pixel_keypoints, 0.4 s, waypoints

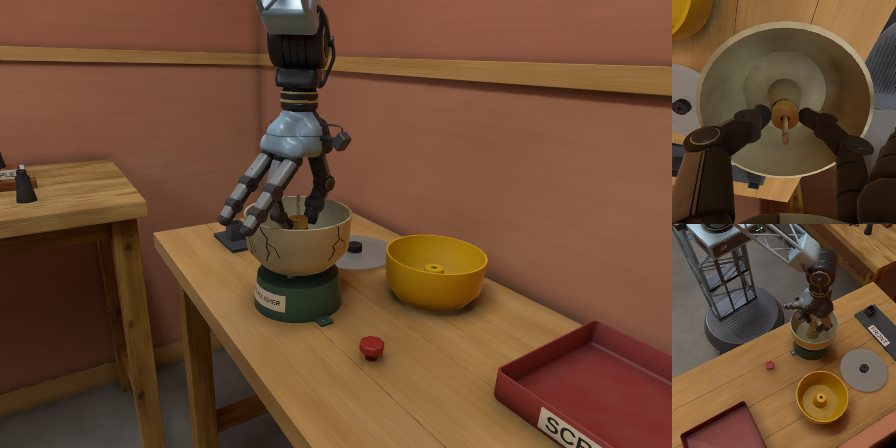R -63 -17 787, -3 94 34, -69 22 -69, 30, tips 0 -27 177, 30 127 155, 0 27 180, -30 127 155. Camera 420, 3 -94 -34

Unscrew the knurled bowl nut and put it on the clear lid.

R463381502481485485443486517t500491499i500499501m500508499r500499501
